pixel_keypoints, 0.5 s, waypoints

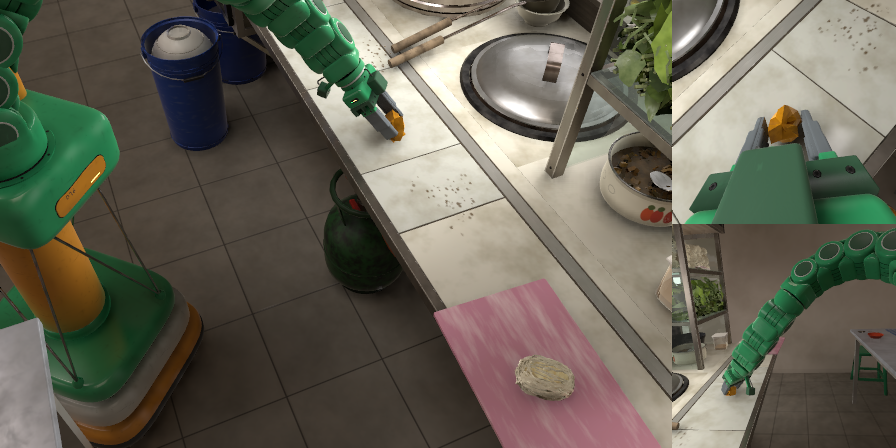R 116 -208 1342, 63 62 47, -25 73 -63, 48. Camera 1713, 0 -65 -76

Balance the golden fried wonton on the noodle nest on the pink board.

R520267479559318479553346481
